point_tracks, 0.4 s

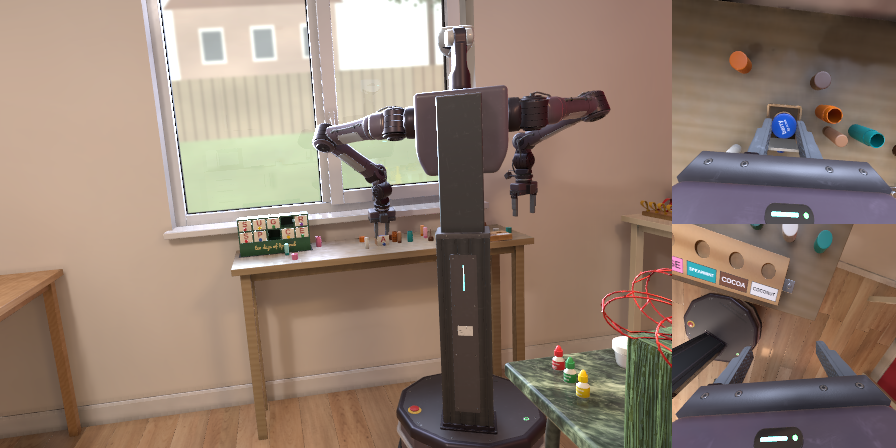R 766 -50 2010, 7 98 18, 87 -15 47, 90. L 200 48 2156, 3 91 42, 99 -10 13, 34. Base. Camera 481, -7 -98 -17
0: (522.8, 181.4, 1.988)
1: (513.5, 212.6, 1.984)
2: (532.2, 208.9, 2.036)
10: (380.9, 208.8, 2.105)
11: (386.7, 233.4, 2.159)
12: (374.7, 234.6, 2.152)
base: (0.000, 0.000, 0.000)

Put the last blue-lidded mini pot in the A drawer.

0: (522.9, 181.4, 1.988)
1: (513.6, 212.7, 1.984)
2: (532.2, 208.9, 2.036)
10: (380.9, 209.0, 2.105)
11: (389.5, 233.4, 2.160)
12: (371.9, 235.2, 2.150)
